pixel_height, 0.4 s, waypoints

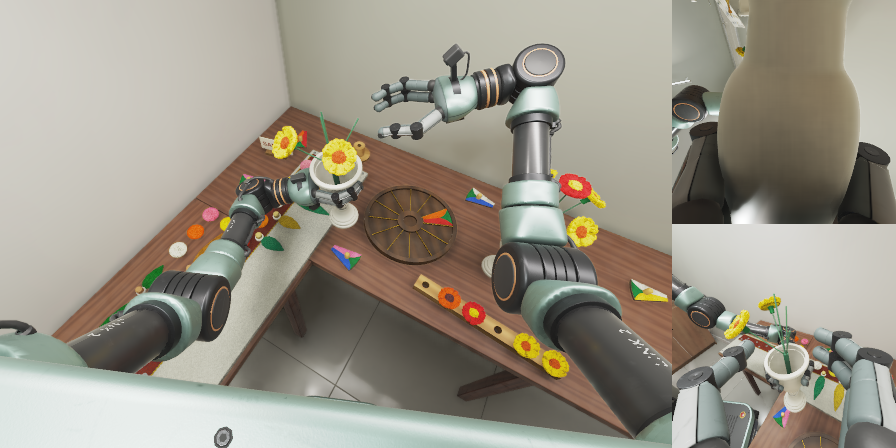R 84 363 460, -96 29 -3, -2 3 100, 65, tips 0 -42 146, 12 41 147, -12 41 147. L 41 520 459, 96 -26 3, -5 -7 100, 42, tips 0 34 143, 12 -22 143, -12 -29 144. Base. Camera 823, 0 84 54, 100 0 0

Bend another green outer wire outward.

R409189346502523475499t500500500i500499500m500500500 L332181258511483520485t500469491i500516496m500525493 B500500500
